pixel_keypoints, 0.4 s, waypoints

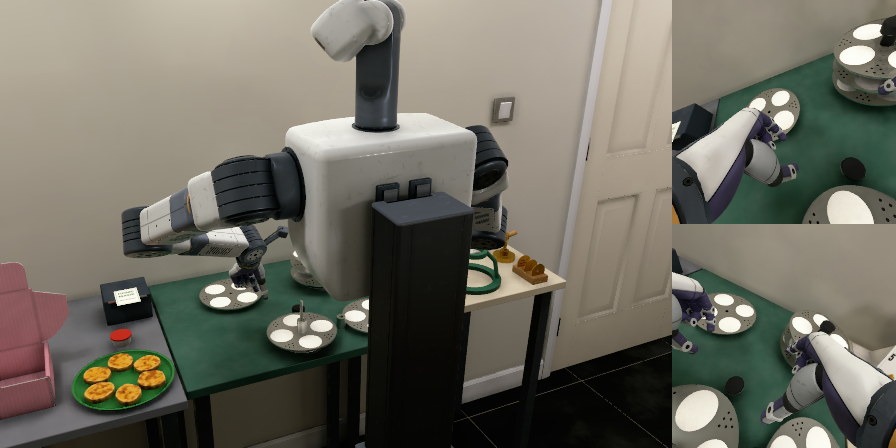R -49 132 1768, -25 93 28, -39 -36 85, 70, tips 15 -12 123, 15 101 125, 6 44 74, -10 40 66, -22 39 59. L -206 181 1737, 26 86 44, 55 25 -80, 24, tips 15 -20 124, 15 -74 125, 6 -44 74, -10 -40 66, -21 -39 59. Base. Camera 937, 1 -92 -39

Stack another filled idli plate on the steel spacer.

R475506509470577507459554512t500501500i500504498m500500499r500500500l500500499 L392527543407589534399582537t500500500m500500500r500500500l500500500 B500500500
